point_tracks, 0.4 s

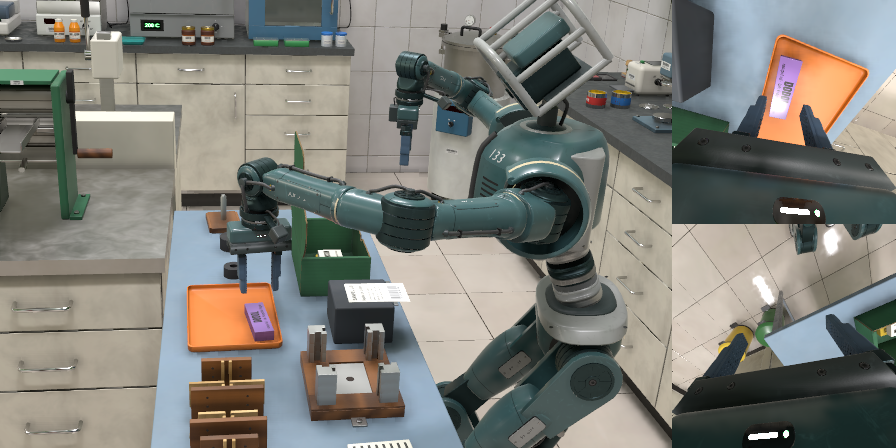R 166 -170 2090, -4 93 37, -13 37 -92, 110. L -142 111 1616, -3 93 37, -97 7 -25, 48. Base. Camera 1656, 4 -93 -37
0: (408.3, 102.4, 2.045)
1: (406.0, 144.0, 2.150)
2: (403.2, 159.9, 2.030)
10: (258.2, 222.9, 1.572)
11: (239.9, 284.9, 1.608)
12: (276.1, 281.8, 1.625)
base: (0.000, 0.000, 0.000)

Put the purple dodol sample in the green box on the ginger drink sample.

0: (408.2, 102.5, 2.045)
1: (406.0, 144.0, 2.150)
2: (403.1, 159.9, 2.030)
10: (257.8, 242.1, 1.590)
11: (239.8, 303.0, 1.626)
12: (275.6, 299.7, 1.643)
